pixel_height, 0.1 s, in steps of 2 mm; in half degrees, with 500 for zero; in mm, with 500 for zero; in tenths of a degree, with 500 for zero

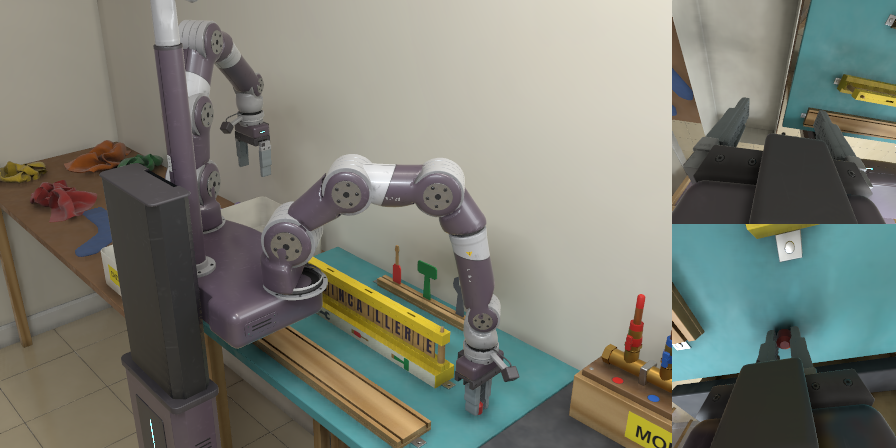R 266 1000 1247, 0 100 1, 76 0 65, 21. L -237 709 1895, 0 100 0, 64 0 -77, 94. Base. Camera 1860, -1 42 91, 100 2 0

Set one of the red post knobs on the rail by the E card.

R475396438500500500479
